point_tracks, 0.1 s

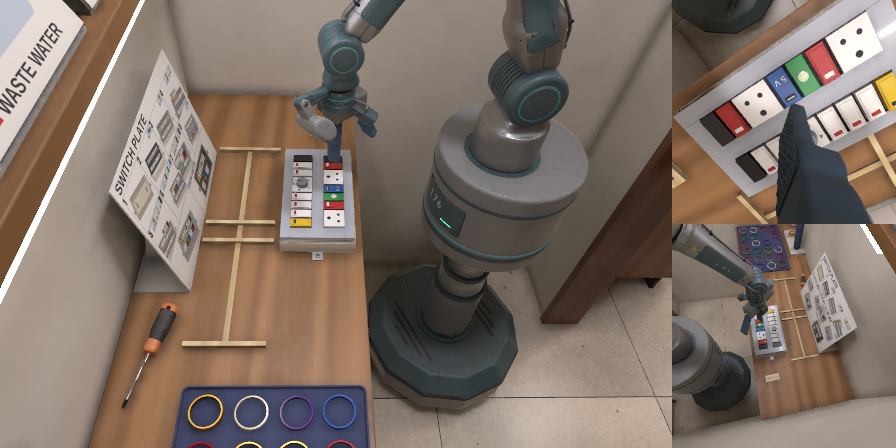R -1 -148 1069, -4 64 76, -75 49 -45, 88. Base. Camera 1731, 4 -65 -76
0: (336.8, 107.3, 0.977)
1: (353.3, 142.8, 1.093)
2: (315.2, 164.5, 1.045)
base: (0.000, 0.000, 0.000)

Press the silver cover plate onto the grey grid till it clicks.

done
